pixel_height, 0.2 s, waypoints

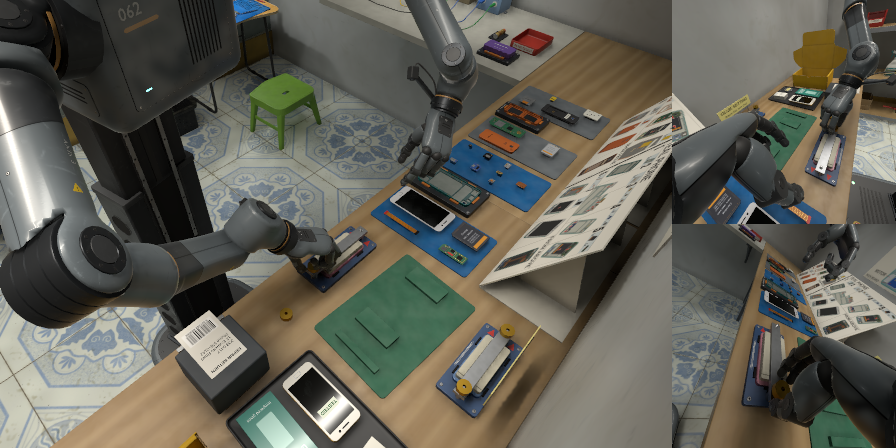R -34 765 567, 3 100 2, 93 -4 38, 31, tips 16 22 123, 26 70 124, 6 70 124, -13 40 66. L 162 633 720, -47 88 -4, -9 0 100, 38, tips 17 -9 124, 27 -83 125, 6 -44 75, -13 -40 67. Base. Camera 819, 1 75 66, 100 -2 0

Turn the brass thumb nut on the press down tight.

R312262055501500500499t500500500i501500500m500499500r500501499 L405168187t500500500i500500500m500500500r500500500 B500500500
